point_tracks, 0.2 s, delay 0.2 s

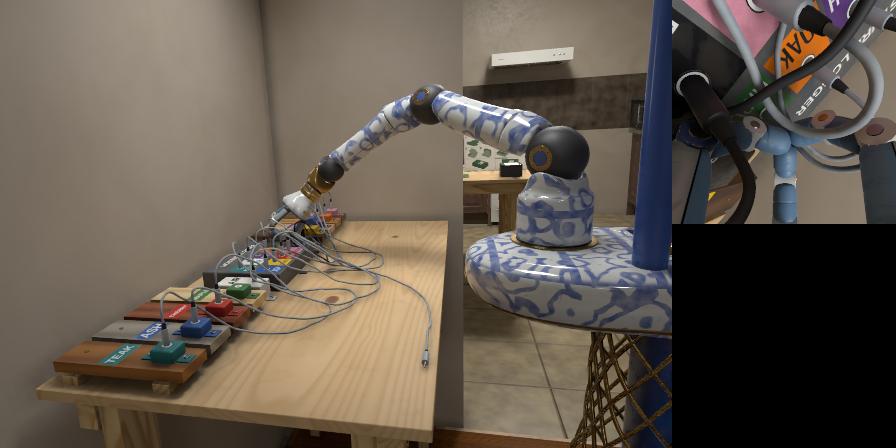R -180 33 1328, -66 74 9, -74 -64 -18, 1, tips 0 -4 129, 10 6 133, -9 6 133. Base. Camera 395, -6 -97 -23
0: (299.3, 202.9, 1.317)
1: (274.3, 236.9, 1.330)
2: (268.6, 232.1, 1.327)
3: (0.000, -0.004, 0.129)
4: (0.010, 0.006, 0.133)
5: (-0.009, 0.006, 0.133)
base: (0.000, 0.000, 0.000)

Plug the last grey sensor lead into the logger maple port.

0: (299.1, 203.0, 1.318)
1: (274.2, 237.0, 1.330)
2: (268.7, 232.5, 1.327)
3: (0.000, 0.002, 0.125)
4: (-0.009, -0.005, 0.118)
5: (0.009, -0.005, 0.118)
